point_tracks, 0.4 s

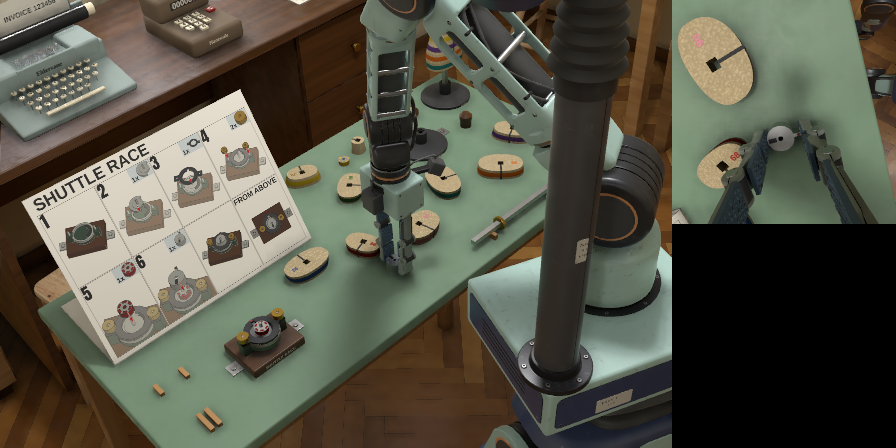R 105 55 1489, 9 76 65, 60 48 -64, 36. Base. Camera 1042, -10 -76 -65
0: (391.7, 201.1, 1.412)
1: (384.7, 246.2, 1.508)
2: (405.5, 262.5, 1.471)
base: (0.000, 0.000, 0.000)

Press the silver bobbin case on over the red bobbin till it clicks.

0: (391.2, 196.3, 1.404)
1: (385.9, 243.3, 1.497)
2: (403.4, 256.9, 1.466)
